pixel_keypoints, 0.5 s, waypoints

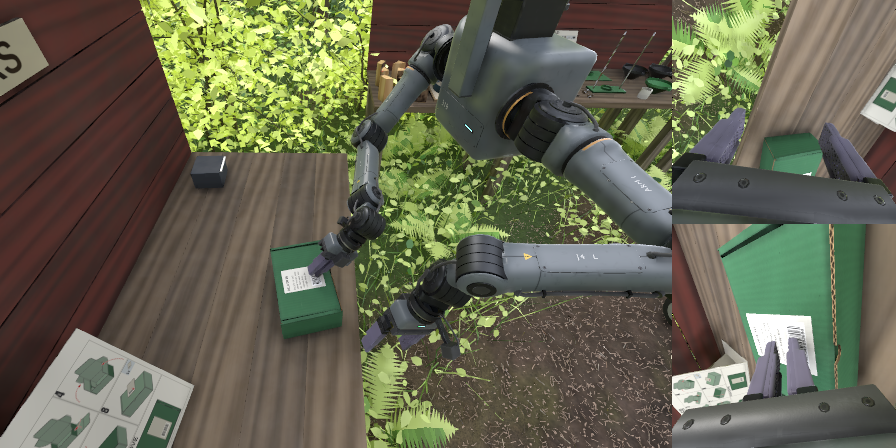R -58 128 918, -66 63 41, 71 35 62, 13. L 108 250 698, -43 70 56, -87 -15 -48, 88. Base. Camera 855, 2 -70 -72

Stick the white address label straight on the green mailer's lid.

R509528503476565503485570503 L582628500 B500500500
